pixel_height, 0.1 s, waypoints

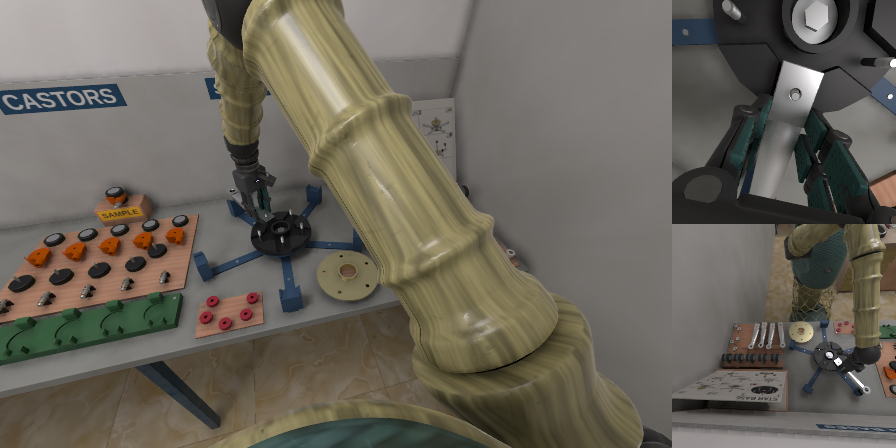R -248 540 681, 0 100 0, -64 0 -77, 35. Base. Head -24 42. Camera 625, 0 66 75, 100 0 0

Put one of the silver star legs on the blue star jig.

R258210077500500500484 B500500501 E501500
